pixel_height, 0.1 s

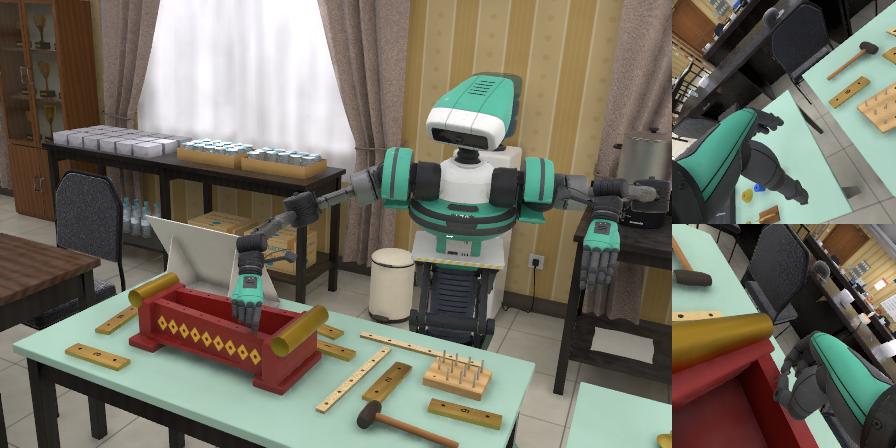R -177 725 1380, -2 99 -11, 8 -11 -99, 0, tips 18 36 106, 19 53 108, 6 44 65, -10 42 57, -21 42 52. L 622 546 1369, 0 100 0, 43 0 90, 96, tips 15 12 123, 21 -106 124, 4 -106 125, -13 -107 122, -28 -104 102. Base. Camera 867, 1 30 95, 100 -4 0

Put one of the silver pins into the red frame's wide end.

R253329141500499500500t500499500i500502500m500500500r500500500l500500500 L587275320 B500500500
